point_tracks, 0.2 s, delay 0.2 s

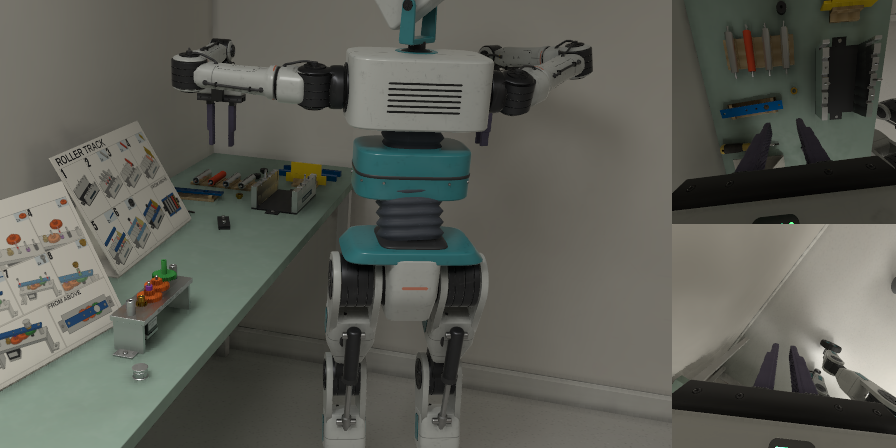R 448 -256 2384, -5 94 34, 30 33 -89, 20. L -330 -239 2234, -5 94 33, 98 10 -15, 45. Base. Camera 719, 4 -94 -33
0: (485.1, 101.1, 2.343)
1: (477.6, 138.3, 2.402)
2: (483.7, 141.4, 2.366)
10: (220.5, 98.7, 2.195)
11: (231.6, 141.1, 2.229)
12: (209.7, 139.2, 2.239)
base: (0.000, 0.000, 0.000)

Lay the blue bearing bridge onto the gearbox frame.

0: (484.2, 101.1, 2.345)
1: (476.9, 138.3, 2.403)
2: (482.9, 141.3, 2.367)
10: (219.9, 98.9, 2.194)
11: (231.0, 141.3, 2.229)
12: (209.2, 139.4, 2.239)
base: (0.002, 0.000, -0.042)
